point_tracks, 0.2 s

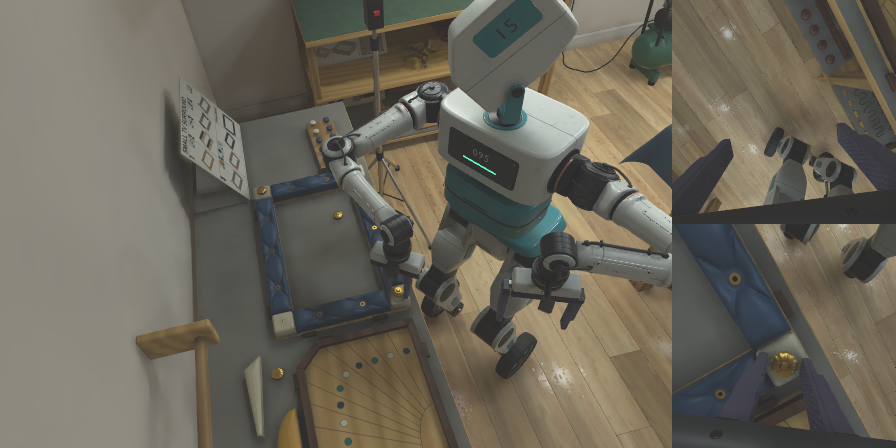R 168 179 1369, 10 64 76, 89 28 -35, 40. L 447 217 1154, 10 64 77, -97 -9 20, 128. Base. Camera 1242, -10 -64 -76
0: (396.4, 263.5, 1.278)
1: (386.6, 285.4, 1.380)
2: (407.4, 292.6, 1.358)
10: (541.6, 289.6, 1.062)
11: (496.9, 313.6, 1.169)
12: (565.1, 321.8, 1.139)
base: (0.000, 0.000, 0.000)

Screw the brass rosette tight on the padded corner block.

0: (396.6, 263.4, 1.278)
1: (385.8, 289.6, 1.371)
2: (408.0, 288.2, 1.367)
10: (541.6, 289.7, 1.062)
11: (496.9, 313.6, 1.169)
12: (565.1, 321.9, 1.139)
